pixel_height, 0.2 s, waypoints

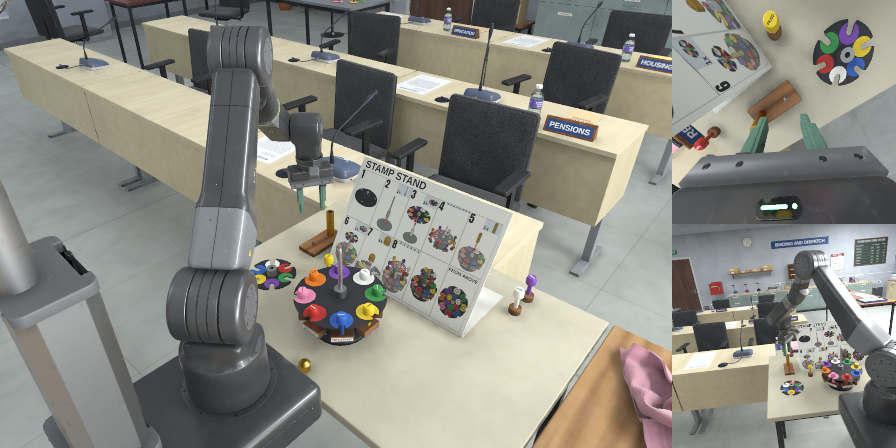R -76 710 1161, 1 100 -1, -96 1 -26, 46. Base. Camera 850, -1 55 83, 100 2 0

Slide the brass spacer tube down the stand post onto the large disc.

R323202125501500500500 B500500500
